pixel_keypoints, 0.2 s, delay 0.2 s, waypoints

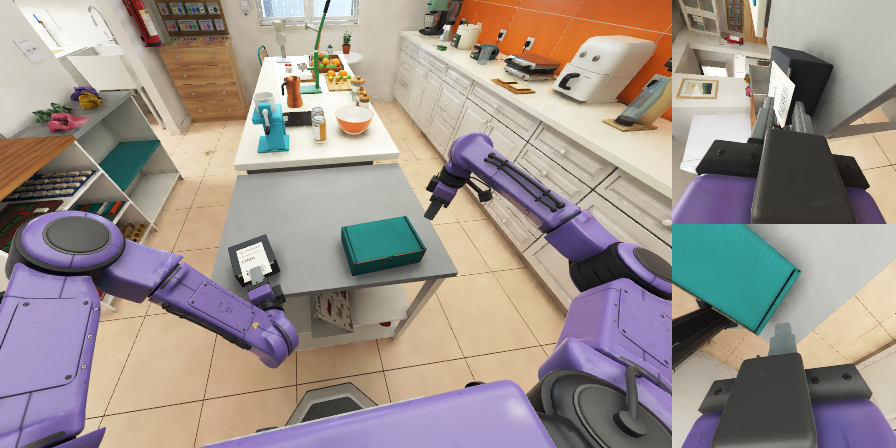R 283 -29 675, -14 67 73, 53 -57 63, 0. L -212 142 610, -43 -43 79, 15 83 54, 28. Base. Head -10 49. Camera 1495, 0 -66 -75

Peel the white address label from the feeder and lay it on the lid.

R612436500591487500593482500 L429621507423577494420570519 B499500501 E502500
